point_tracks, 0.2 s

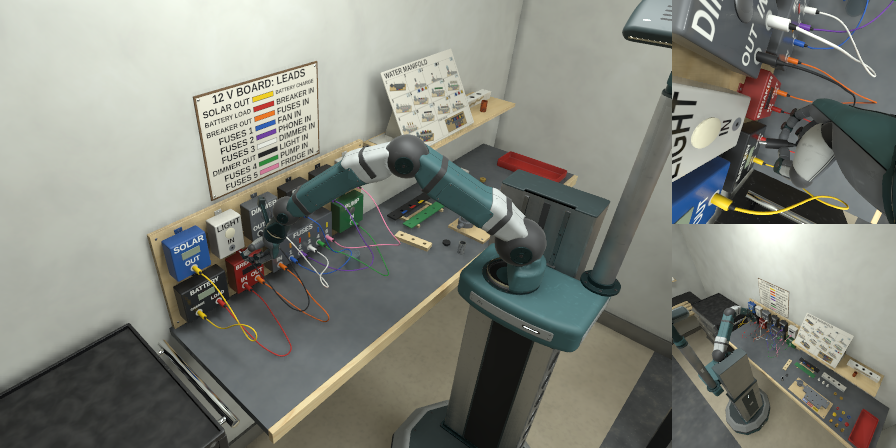R -263 109 1402, -85 50 15, 40 45 80, 0, tips 14 35 106, 23 57 107, 6 45 62. Base. Camera 1951, 0 -82 -57
0: (278.5, 240.1, 1.383)
1: (241.9, 259.3, 1.394)
2: (245.8, 262.0, 1.410)
3: (0.014, 0.035, 0.106)
4: (0.023, 0.057, 0.107)
5: (0.006, 0.045, 0.062)
base: (0.000, 0.000, 0.000)

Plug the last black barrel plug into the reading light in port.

0: (273.4, 236.9, 1.397)
1: (237.1, 254.7, 1.411)
2: (241.1, 257.6, 1.426)
3: (0.017, 0.050, 0.098)
4: (0.021, 0.044, 0.099)
